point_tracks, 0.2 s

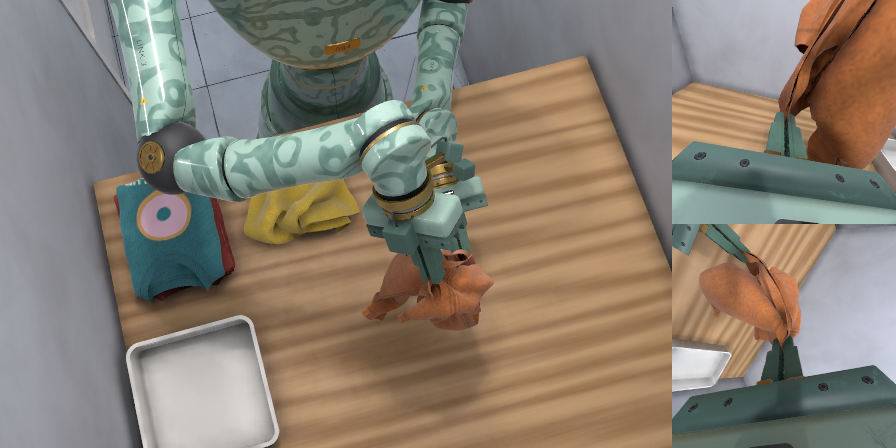R 122 60 915, 31 71 63, 81 14 -56, 3. L 195 58 1114, 25 97 -3, -97 25 -5, 3. Base. Camera 1302, -1 -25 -97
0: (407.4, 201.0, 0.840)
1: (422.8, 268.5, 0.922)
2: (439.2, 271.8, 0.909)
10: (441.6, 185.3, 1.117)
11: (454.7, 262.3, 1.113)
12: (468.7, 258.6, 1.114)
base: (0.000, 0.000, 0.000)

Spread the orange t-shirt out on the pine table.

0: (407.9, 195.2, 0.819)
1: (424.1, 264.9, 0.901)
2: (440.5, 268.1, 0.888)
10: (443.5, 180.8, 1.097)
11: (457.6, 259.0, 1.093)
12: (470.2, 255.6, 1.095)
